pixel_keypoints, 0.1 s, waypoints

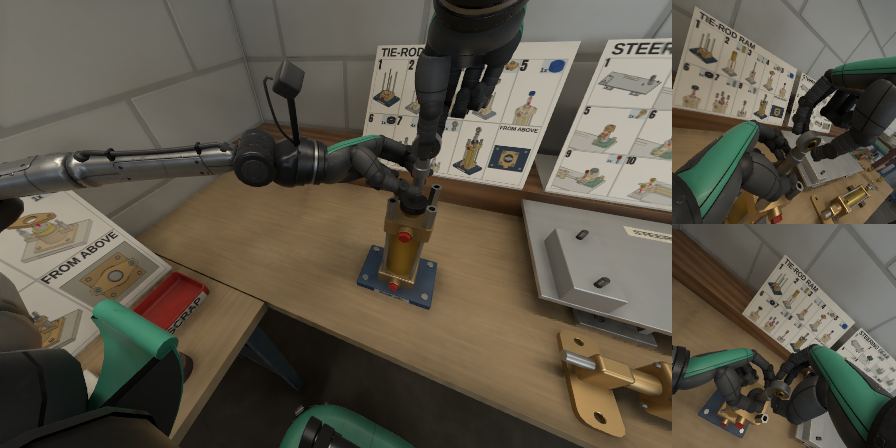R 113 -104 277, 7 70 71, 39 -67 63, 25, tips 15 27 125, 23 66 125, 6 66 125, -10 40 66, -22 39 60. L 115 -60 321, 84 53 -10, -48 65 -59, 26, tips 15 -26 124, 24 -68 125, 6 -68 125, -10 -40 66, -21 -39 59. Base. Head 24 36. Camera 1258, -7 -71 -71

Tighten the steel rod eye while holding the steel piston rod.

R619173505587388497592362508t500500500i500500500m500499500r500500500l501500500 L508376500574450505582425497t500501500m500500500r500500499l500500500 B500500500 E500496
